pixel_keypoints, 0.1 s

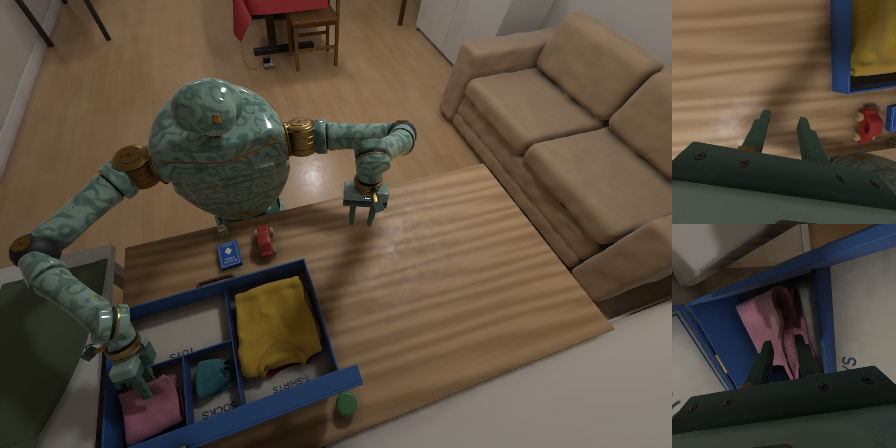R -464 403 750, 14 90 42, -28 -38 88, 30. L 69 -10 840, -6 68 73, -100 -7 -3, 38. Base. Camera 1677, 4 -54 -84

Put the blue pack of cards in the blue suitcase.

R288681486306750481312721491 L530444500 B500500500
